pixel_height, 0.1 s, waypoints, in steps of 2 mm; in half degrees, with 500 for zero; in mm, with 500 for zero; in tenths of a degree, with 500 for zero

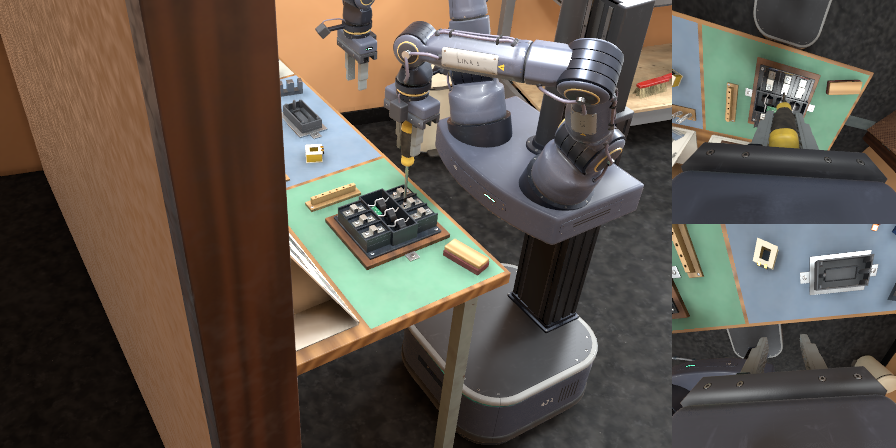R 46 887 1599, 0 100 0, -48 0 88, 45. L 144 848 1258, 0 100 0, 63 0 -78, 29. Base. Camera 1915, 0 64 77, 100 0 0

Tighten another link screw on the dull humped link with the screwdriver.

R355079514500501500500 L408144534500429500471 B500500500
